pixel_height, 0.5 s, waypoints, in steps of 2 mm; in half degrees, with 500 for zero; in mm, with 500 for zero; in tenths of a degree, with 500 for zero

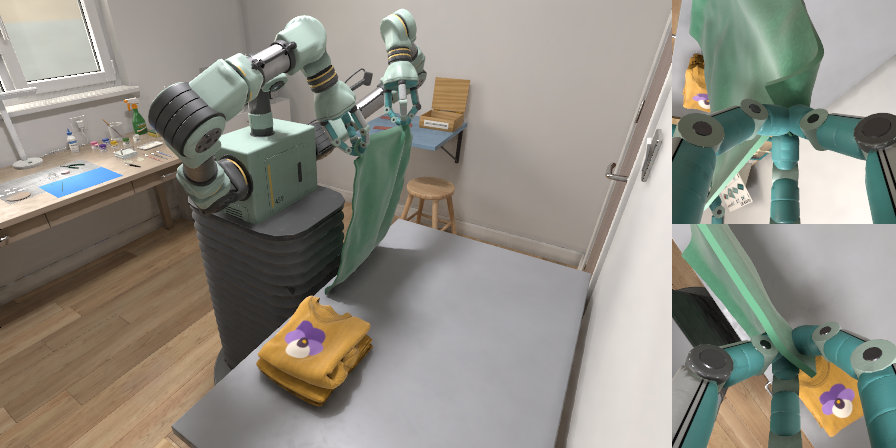R 38 292 844, 42 91 8, -7 12 -99, 0, tips 0 -5 147, 10 7 146, -4 4 148. L 168 291 1031, 4 90 -44, 91 14 38, 1, tips 0 9 144, 5 0 141, -10 -4 143. Base. Camera 1483, -1 50 87, 100 2 0

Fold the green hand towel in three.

R380172573494502498536t500526482i470481475m533479469 L423142574501498492512t500482489i479508484m524513483 B500500500
